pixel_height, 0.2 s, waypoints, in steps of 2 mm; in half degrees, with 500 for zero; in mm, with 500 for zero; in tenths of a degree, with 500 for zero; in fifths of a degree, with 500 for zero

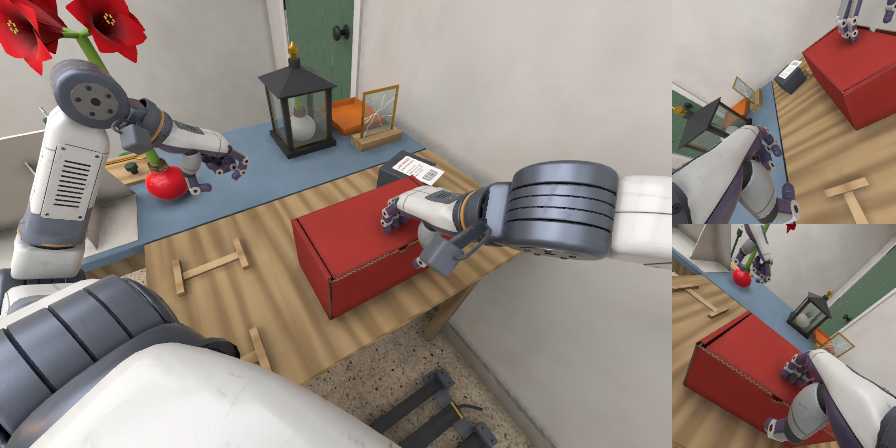R 112 334 266, -7 99 13, -48 -15 87, 61, tips 15 9 124, 21 85 125, 4 85 125, -13 85 122, -28 88 109. L -222 327 402, 0 100 1, -78 1 -62, 25, tips 16 -19 107, 17 -75 107, 6 -43 74, -10 -40 66, -21 -39 59. Base. Head 32 47. Camera 1286, 0 74 68, 100 0 0

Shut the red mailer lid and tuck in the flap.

R403241476499500500499t500500500i500500500m500498500r500500500l500500500 L222185479t500500500m500500500r500500500l501501500 B500500500 E499500
